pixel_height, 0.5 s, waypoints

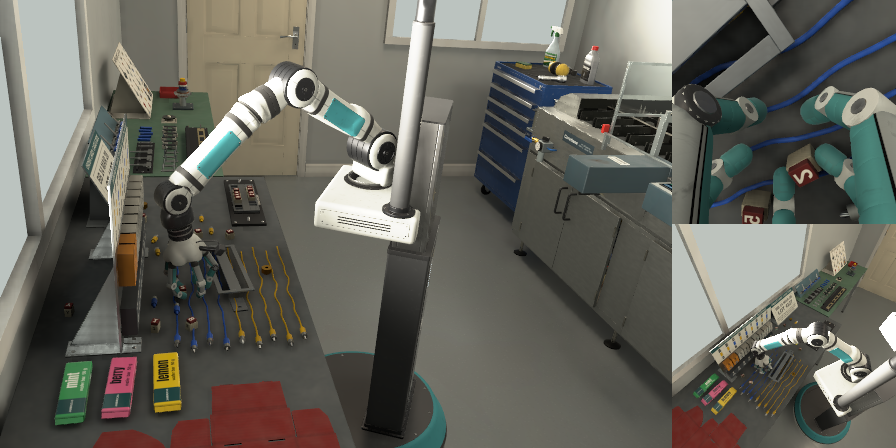R -290 858 1392, 16 98 6, -93 17 -33, 51, tips 0 -34 146, 32 -10 146, 20 27 147, -20 27 147, -32 -11 146. Base. Camera 883, 4 42 90, 100 -8 0

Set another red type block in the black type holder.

R192283035500500500499t500500500i498500500r501499499l500500500 B500500500
